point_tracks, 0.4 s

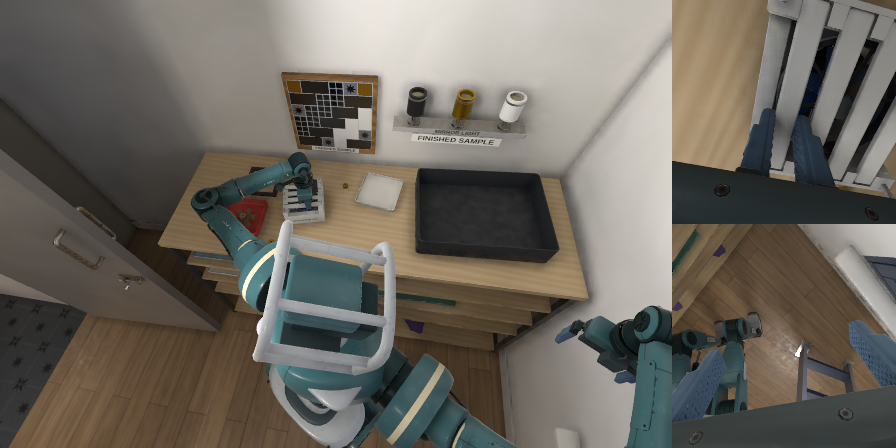R 537 281 695, 7 54 84, 74 53 -41, 110. L -102 -76 1219, 7 54 84, -7 -83 55, 17. Base. Camera 1055, -7 -54 -84
0: (627.3, 342.3, 0.594)
1: (557.8, 335.5, 0.721)
2: (623.0, 378.2, 0.668)
10: (302.6, 181.4, 1.118)
11: (307.3, 198.4, 1.229)
12: (307.5, 206.5, 1.209)
base: (0.000, 0.000, 0.000)

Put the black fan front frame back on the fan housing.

0: (627.3, 342.4, 0.594)
1: (557.7, 335.5, 0.721)
2: (623.0, 378.2, 0.668)
10: (301.7, 178.7, 1.108)
11: (306.4, 194.6, 1.222)
12: (306.8, 205.8, 1.194)
